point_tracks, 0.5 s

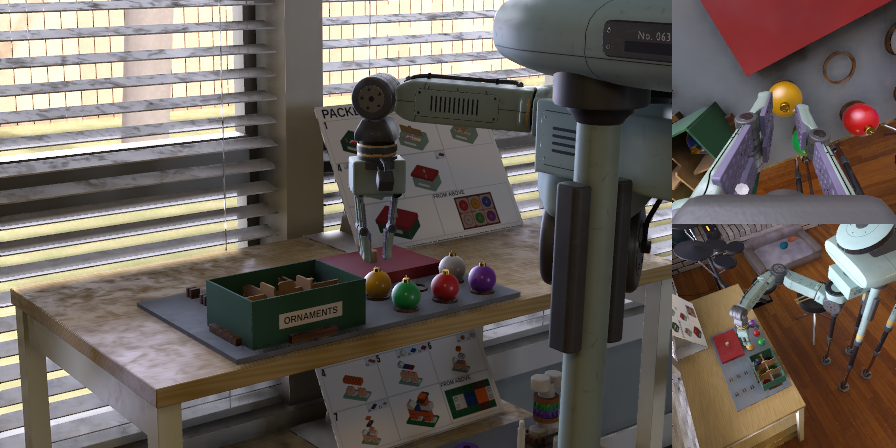R 65 39 1805, 0 97 24, 99 -4 13, 22. Base. Camera 558, 0 -97 -24
0: (375.9, 174.0, 1.776)
1: (362.7, 247.5, 1.802)
2: (388.4, 246.5, 1.808)
base: (0.000, 0.000, 0.000)

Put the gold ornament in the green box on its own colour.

0: (376.3, 180.0, 1.779)
1: (362.8, 253.4, 1.805)
2: (388.4, 252.3, 1.811)
